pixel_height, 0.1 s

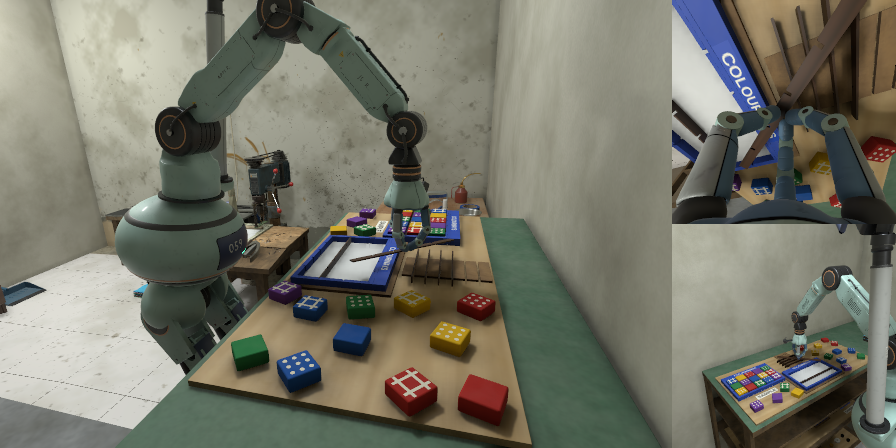R 142 298 793, 0 100 0, 41 0 -91, 5, tips 0 -13 145, 7 7 143, -6 7 143. Base. Camera 366, -1 29 96, 100 5 0

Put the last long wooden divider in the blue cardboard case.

R387244068501522501495t500508496i496495497m504494497 B500500500
